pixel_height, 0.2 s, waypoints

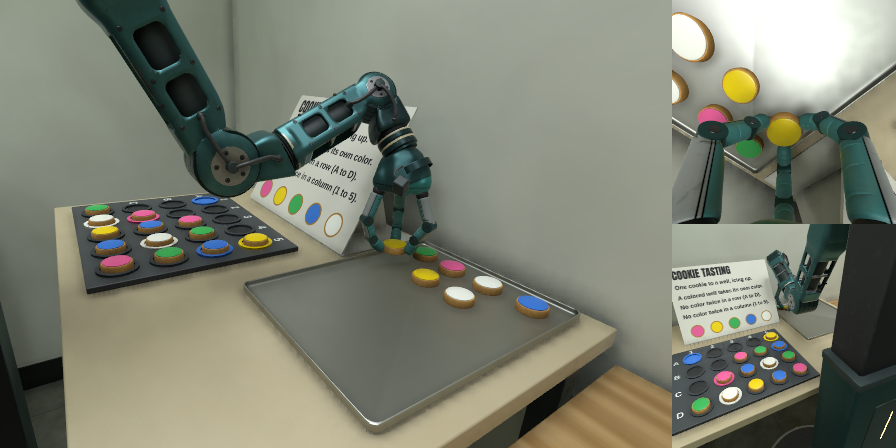R 115 249 633, 0 100 0, -76 0 65, 40, tips 0 -28 152, 25 14 151, -24 14 152. Base. Camera 296, 2 33 94, 100 -5 0

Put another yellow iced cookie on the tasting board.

R394240049500500500485t500506498i492495497m510495496 B500500500
